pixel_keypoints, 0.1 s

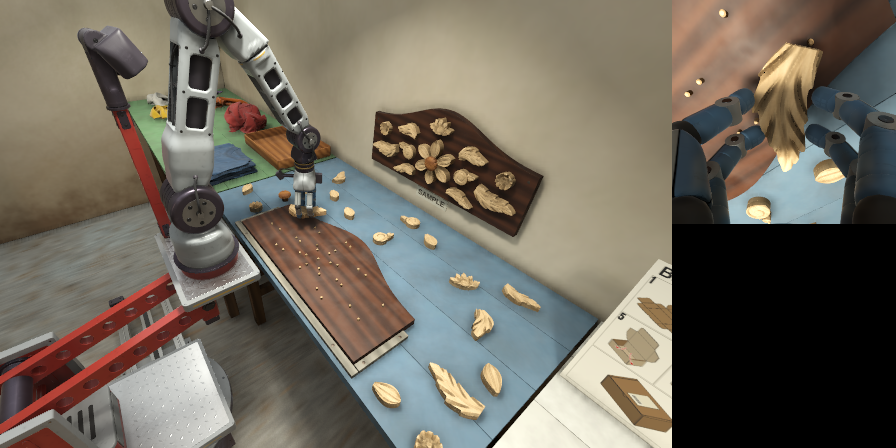R -98 -50 1050, -2 79 61, 6 -61 79, 46, tips 19 -31 146, 18 31 147, -18 27 146, -18 -26 146. Base. Camera 669, 1 -80 -60

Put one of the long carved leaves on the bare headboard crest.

R476444450474500457479486448t500511497i500485496m500487497r500511497 B500500500
